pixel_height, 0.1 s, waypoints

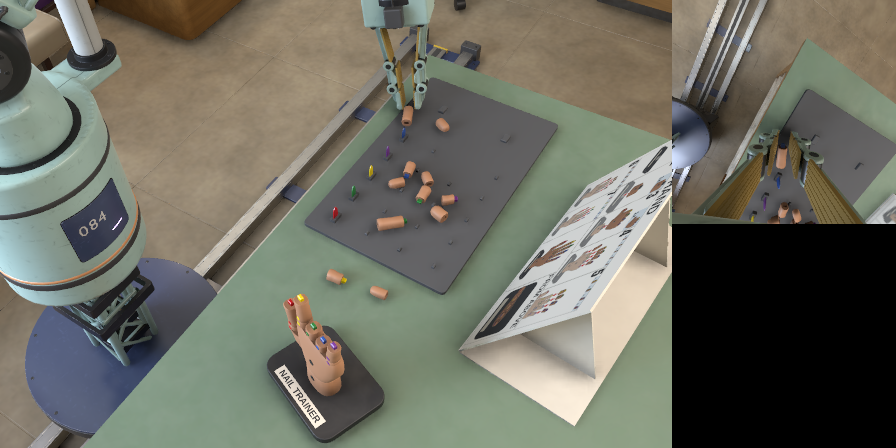R 101 932 1076, 12 97 -19, 97 -16 -20, 22. Base. Camera 968, -4 78 63, 100 5 0

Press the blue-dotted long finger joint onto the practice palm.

R407094036500500500478 B500499500
